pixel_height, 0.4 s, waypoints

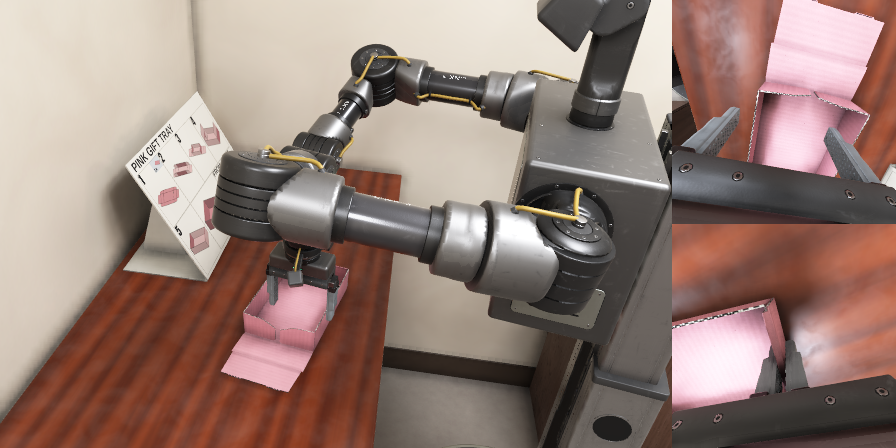R -11 807 1055, 0 100 0, 32 0 95, 6. L -23 745 870, 1 100 3, -95 0 33, 103. Base. Camera 830, 3 54 84, 100 -6 0

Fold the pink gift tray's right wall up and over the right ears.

R310271023500500500501 L348288087510500496507 B500500500
